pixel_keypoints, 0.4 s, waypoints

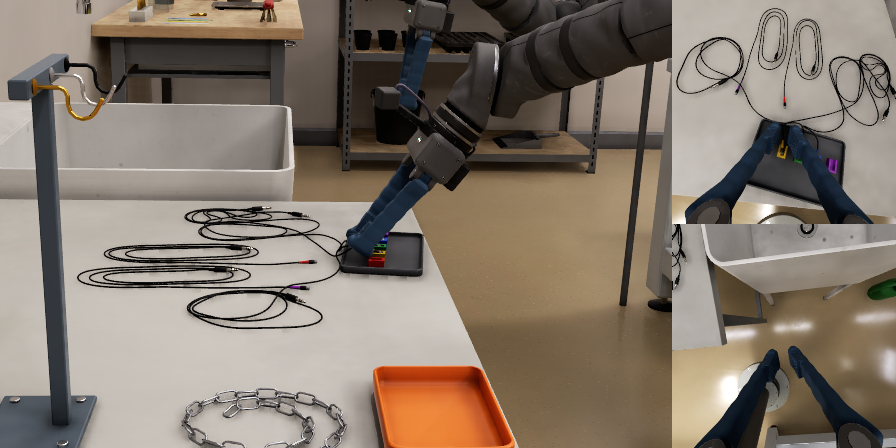R 114 -204 1658, -20 94 27, -11 -29 95, 15. L 33 19 1250, -62 76 21, -4 -29 96, 13. Camera 1231, 2 -96 -29

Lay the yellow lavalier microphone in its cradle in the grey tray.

R584204500 L587410500524517495526525505
